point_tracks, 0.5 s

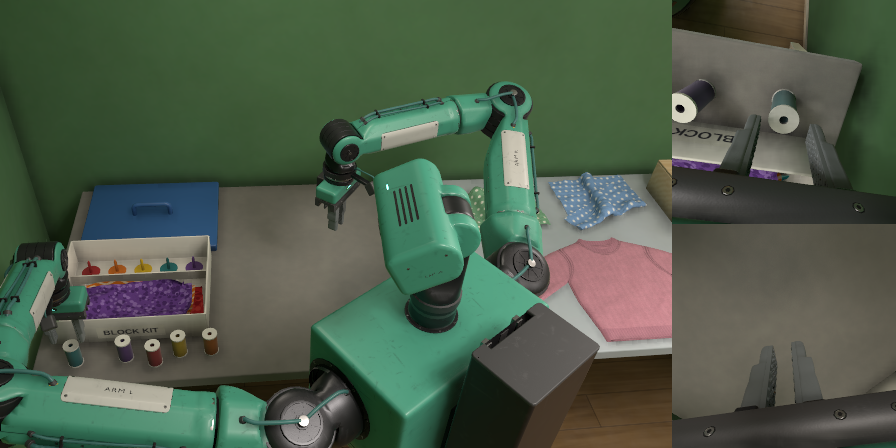R 0 -6 1430, -5 75 66, -51 55 -67, 15. L -536 223 1306, -5 75 66, -99 3 -11, 42. Base. Camera 1136, 5 -75 -66
0: (338.0, 176.4, 1.351)
1: (339.0, 216.0, 1.442)
2: (331.0, 224.7, 1.419)
10: (51.7, 294.2, 1.227)
11: (49.9, 335.8, 1.303)
12: (82.4, 334.1, 1.309)
base: (0.000, 0.000, 0.000)

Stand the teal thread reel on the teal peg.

0: (338.3, 176.3, 1.352)
1: (339.2, 216.0, 1.442)
2: (331.2, 224.6, 1.419)
10: (56.2, 307.5, 1.250)
11: (54.1, 347.5, 1.326)
12: (85.9, 345.9, 1.333)
